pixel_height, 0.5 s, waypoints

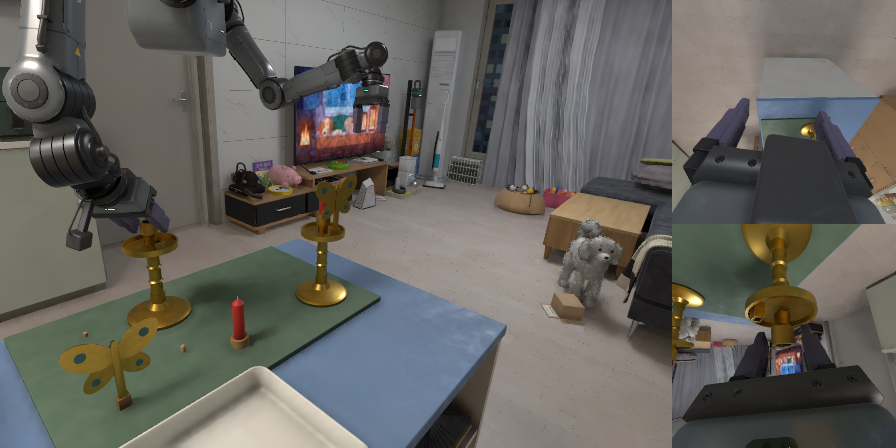R -330 253 651, 7 70 71, -100 8 3, 46. L 107 124 1194, -2 98 -17, 64 -12 -76, 94. Base. Camera 456, 2 34 94, 100 -5 0

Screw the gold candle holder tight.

R147222205441438470500 L368128332 B500500500
